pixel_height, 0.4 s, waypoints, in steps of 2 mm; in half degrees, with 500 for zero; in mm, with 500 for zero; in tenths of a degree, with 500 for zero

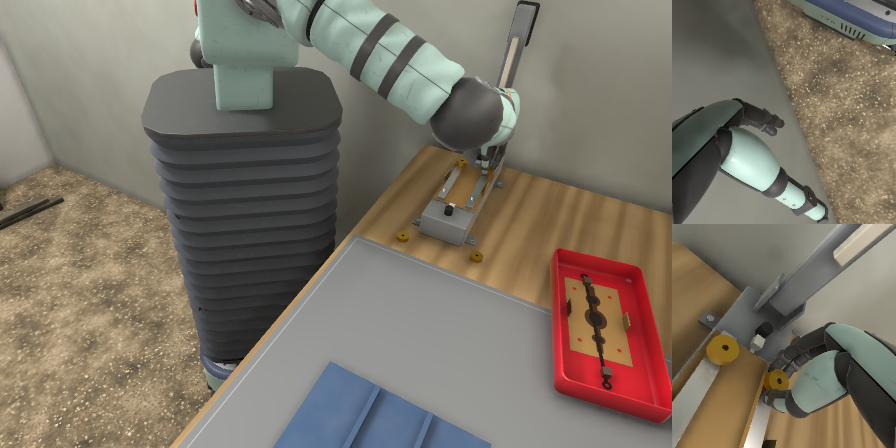R 357 528 846, -2 100 0, 66 1 75, 18, tips 10 24 104, 20 54 105, 5 56 105. L -320 866 1253, -72 67 18, -69 -71 -12, 81, tips 13 10 103, 18 -89 104, 3 -89 105. Base. Camera 1366, 2 64 77, 100 -3 0

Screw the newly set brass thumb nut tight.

R487167419499604498484t507527489i497485495m499486494 L232181250500500500500 B500500500
